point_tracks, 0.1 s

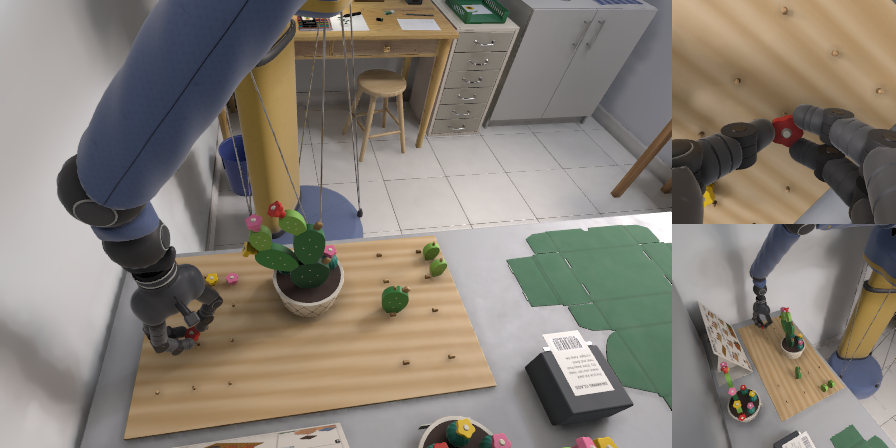R -268 197 691, -2 67 74, -75 49 -45, 12, tips 0 -19 175, 15 16 177, -15 16 177. Base. Camera 740, 4 -66 -75
0: (170.2, 295.3, 0.602)
1: (198.5, 323.8, 0.698)
2: (182.4, 334.6, 0.684)
3: (0.000, -0.019, 0.175)
4: (0.015, 0.016, 0.177)
5: (-0.015, 0.016, 0.177)
base: (0.000, 0.000, 0.000)

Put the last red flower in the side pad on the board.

0: (190.4, 308.6, 0.577)
1: (215.3, 338.7, 0.670)
2: (205.4, 346.0, 0.661)
3: (0.000, 0.000, 0.167)
4: (0.015, 0.001, 0.171)
5: (-0.015, 0.002, 0.172)
